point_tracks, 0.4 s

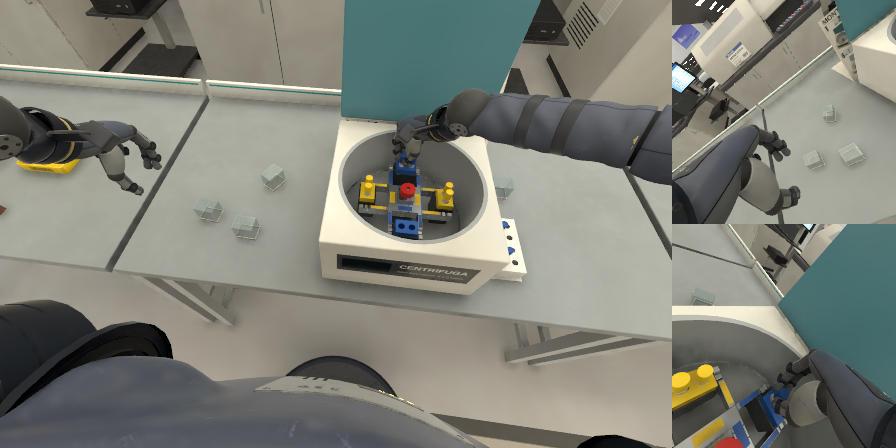R 160 -159 679, -2 51 86, -38 -80 47, 8, tips 15 35 124, 24 56 125, 6 59 125, -10 43 56, -22 42 50. L -342 -87 509, 0 52 85, -6 85 -52, 44, tips 15 -17 124, 24 -76 126, 7 -76 125, -10 -40 66, -21 -39 59. Base. Camera 666, 0 -53 -85
0: (415.6, 113.6, 0.576)
1: (405.4, 160.1, 0.672)
2: (399.7, 152.2, 0.685)
3: (0.015, 0.035, 0.124)
4: (0.024, 0.056, 0.125)
5: (0.006, 0.059, 0.125)
6: (-0.010, 0.043, 0.056)
7: (-0.022, 0.042, 0.050)
10: (95.0, 118.0, 0.407)
11: (135.5, 188.4, 0.492)
12: (150.1, 161.2, 0.525)
13: (0.015, -0.017, 0.124)
14: (0.024, -0.076, 0.126)
15: (0.007, -0.076, 0.125)
16: (-0.010, -0.040, 0.066)
17: (-0.021, -0.039, 0.059)
base: (0.000, 0.000, 0.000)

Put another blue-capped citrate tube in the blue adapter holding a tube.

0: (416.7, 109.9, 0.568)
1: (407.2, 158.8, 0.663)
2: (399.5, 148.3, 0.680)
3: (0.015, 0.031, 0.124)
4: (0.023, 0.061, 0.126)
5: (0.006, 0.063, 0.126)
7: (-0.022, 0.041, 0.051)
10: (95.3, 117.9, 0.407)
11: (135.7, 188.3, 0.493)
12: (150.3, 161.1, 0.526)
15: (0.007, -0.075, 0.125)
